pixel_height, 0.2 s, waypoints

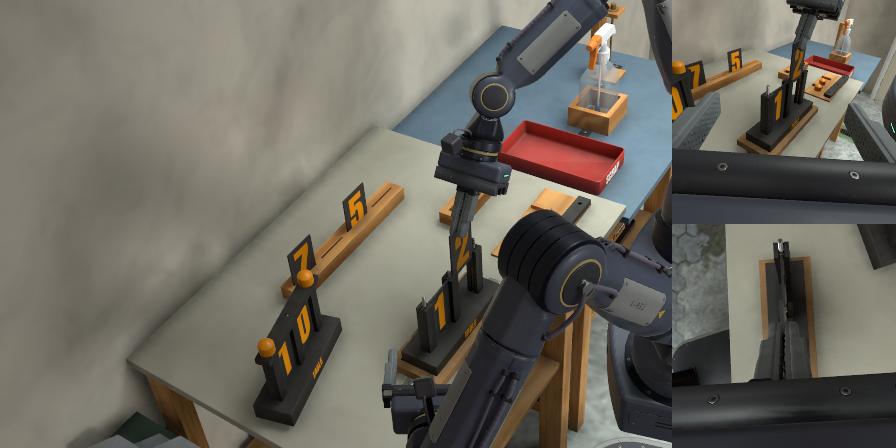R 67 1045 1163, -31 84 -44, -81 0 58, 2. L 8 1018 869, 8 12 99, 100 0 -8, 110. Base. Camera 1259, -9 65 75, 99 13 0

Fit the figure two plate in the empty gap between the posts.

R459239189500500500498 L435358240 B500500500
